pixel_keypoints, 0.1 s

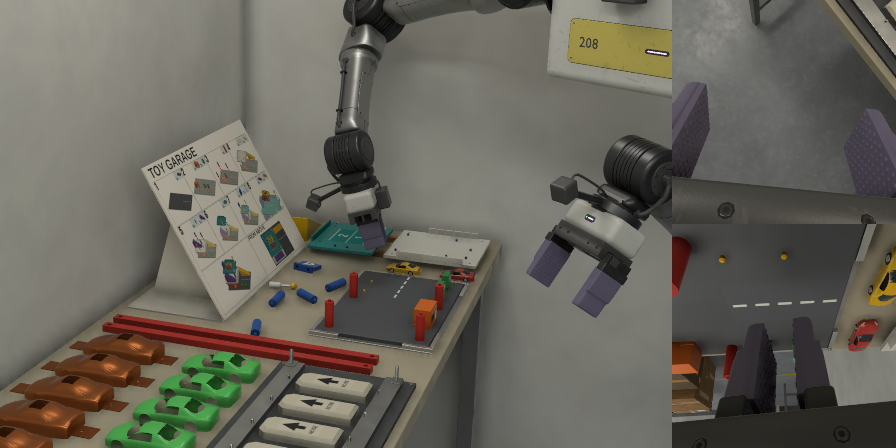R 74 29 1907, 29 93 24, 17 -29 94, 16. L 283 78 1258, -55 83 6, -36 -30 89, 94. Base. Camera 724, 2 -95 -31

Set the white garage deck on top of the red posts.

R525432503539527503541518503 L780472500702569500753617500 B500500500
